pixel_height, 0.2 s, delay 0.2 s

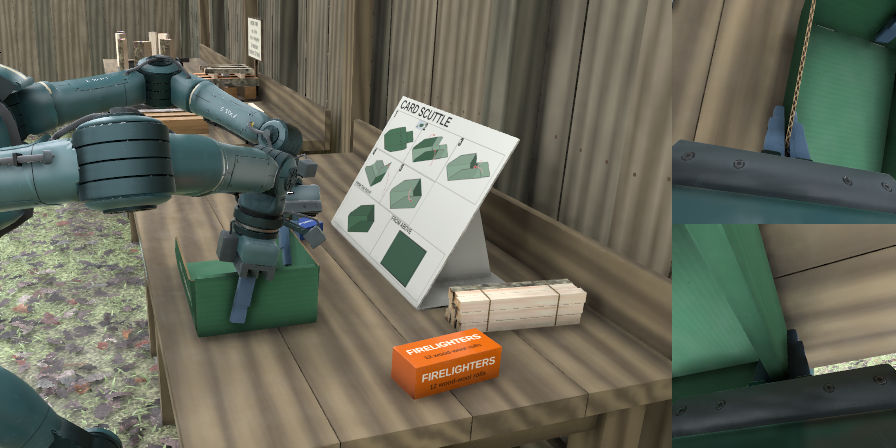R -130 441 877, -22 97 -7, 31 0 -95, 10. L -64 432 1058, 12 86 -50, -95 -5 -31, 2. Base. Camera 474, 1 33 94, 100 -3 0

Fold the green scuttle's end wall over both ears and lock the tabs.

R236325008500500500499 L290257040501500500498 B500500500
